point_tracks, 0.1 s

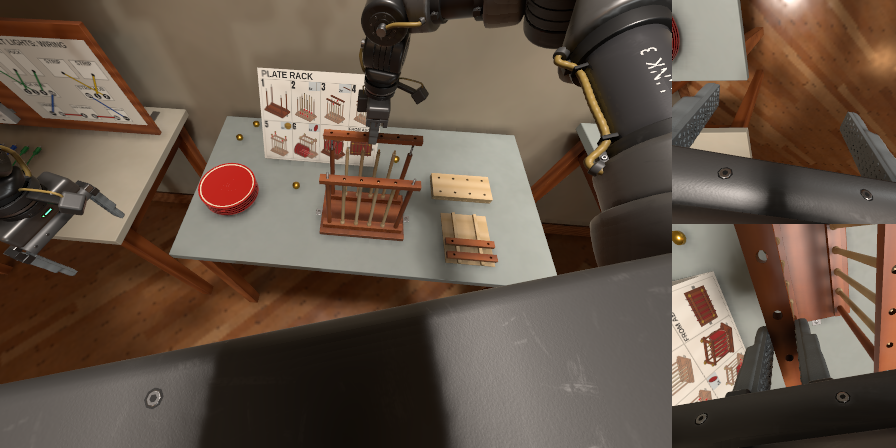R 93 -223 679, 0 48 88, -10 87 -48, 21. L -439 28 487, 0 48 88, -33 83 -45, 110. Base. Head -11 61. Camera 1573, 0 -48 -88
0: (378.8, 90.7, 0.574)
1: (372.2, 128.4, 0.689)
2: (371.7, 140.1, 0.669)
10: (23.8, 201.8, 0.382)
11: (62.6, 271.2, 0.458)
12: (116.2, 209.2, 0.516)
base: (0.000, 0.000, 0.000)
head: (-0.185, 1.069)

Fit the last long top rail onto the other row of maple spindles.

0: (378.7, 94.4, 0.581)
1: (372.1, 133.9, 0.692)
2: (371.9, 139.6, 0.682)
10: (24.0, 201.7, 0.381)
11: (62.8, 271.2, 0.457)
12: (116.4, 209.2, 0.516)
base: (0.000, 0.000, 0.001)
